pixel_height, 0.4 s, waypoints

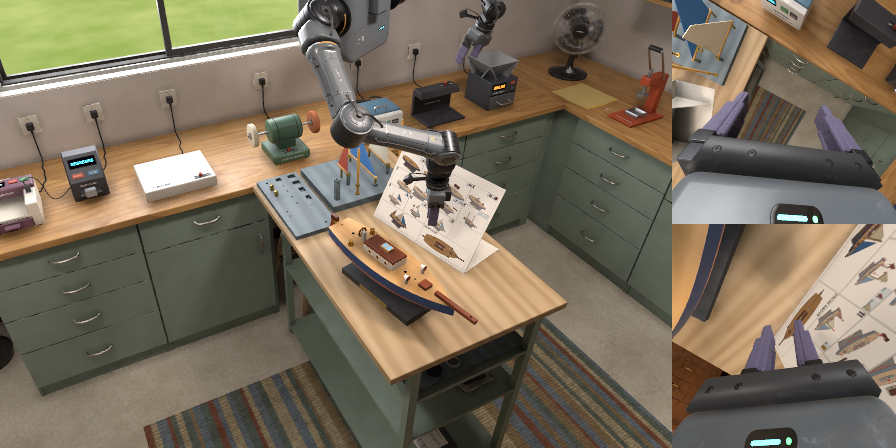R 308 1061 1419, 0 100 0, 7 0 100, 29. L 496 778 2057, -27 94 22, 70 3 71, 94. Base. Camera 1237, 0 61 79, 100 0 0

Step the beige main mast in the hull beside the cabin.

R431217177500500500500 L466056459 B397444616
